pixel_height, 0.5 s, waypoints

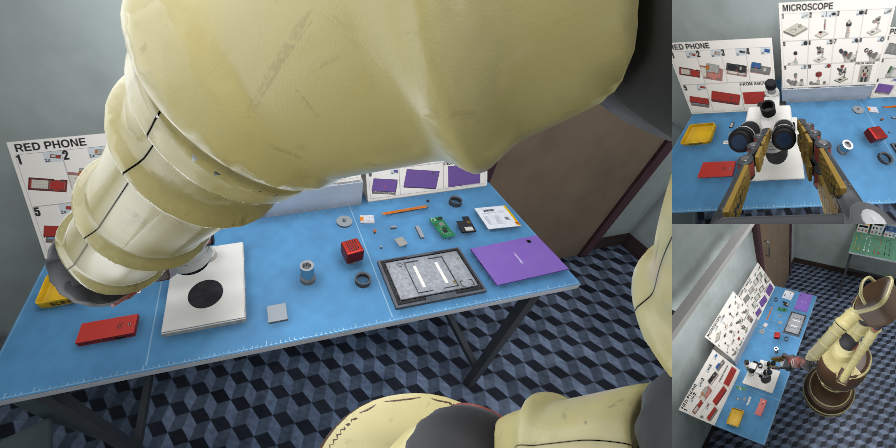R -256 419 411, -16 64 75, 98 0 21, 43. Base. Camera 695, 1 69 72, 100 -1 0

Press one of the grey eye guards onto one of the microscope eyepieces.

R182234284500500499503 B501500500
